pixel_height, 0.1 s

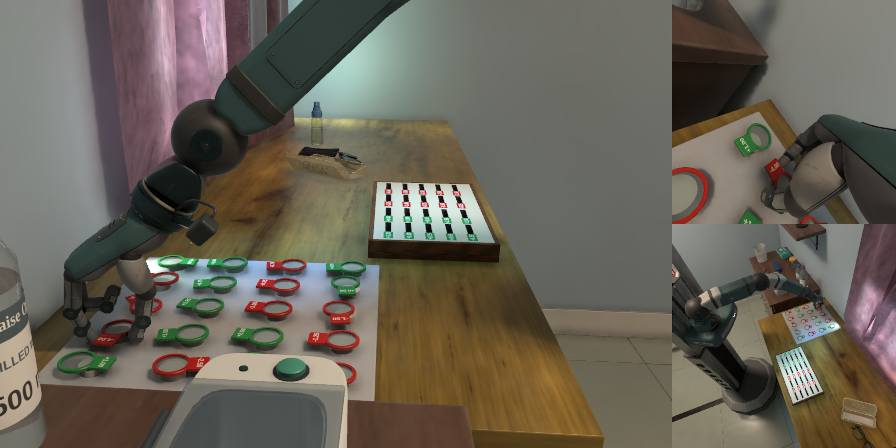R -238 332 599, -2 100 6, -99 -1 -16, 17, tips 15 24 124, 15 69 126, 6 43 74. Base. Camera 354, 0 33 94, 100 0 0

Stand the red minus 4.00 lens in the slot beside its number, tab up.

R116330022526465509501t499499501i500500500m500500500
